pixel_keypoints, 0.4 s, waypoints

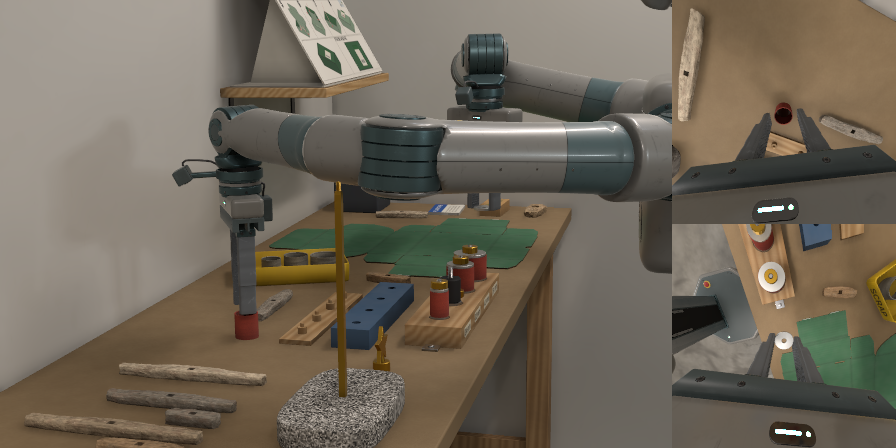R 262 -39 1982, 2 98 19, -77 -11 63, 33. L -138 116 1690, 2 98 19, -24 -18 95, 48. Base. Camera 1290, -2 -98 -19

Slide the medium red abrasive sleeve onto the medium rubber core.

R646365500650467505641465495 L406525504 B500500500
